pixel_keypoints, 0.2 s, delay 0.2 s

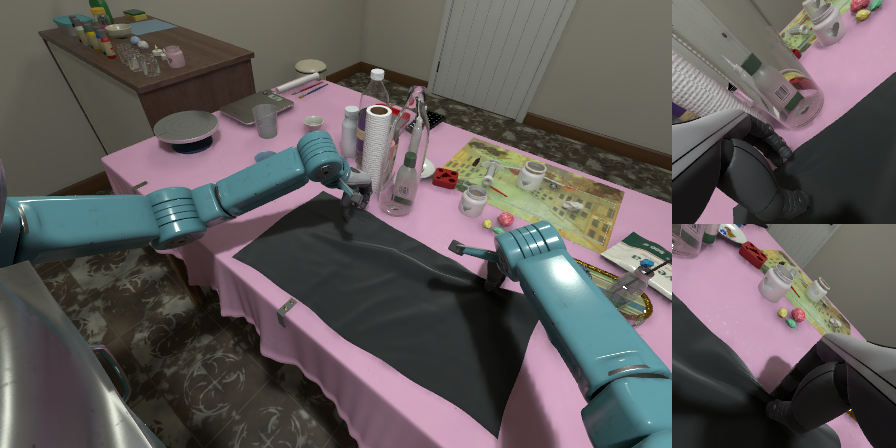R 302 110 634, -1 71 70, 60 -56 57, 0, tips 15 34 124, 17 47 124, 4 44 124. L 43 -33 766, -2 71 71, -60 56 -57, 43, tips 15 -18 124, 21 -76 125, 4 -76 125. Camera 541, 2 -71 -70

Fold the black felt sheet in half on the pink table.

R678520500652589497656576503t503518494i502488495m500496498 L520423515510494516523474510t500500500i500500500m500500500
